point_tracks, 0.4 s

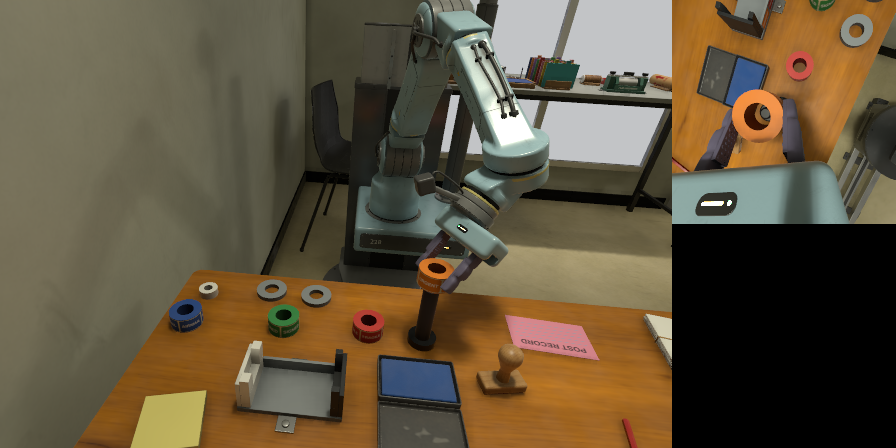R 135 58 582, -62 77 13, -42 -47 78, 48. Camera 465, 5 -87 -49
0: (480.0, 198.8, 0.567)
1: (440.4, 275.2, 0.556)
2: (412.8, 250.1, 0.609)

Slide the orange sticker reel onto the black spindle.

0: (473.0, 224.7, 0.589)
1: (432.9, 296.7, 0.582)
2: (410.4, 274.3, 0.627)
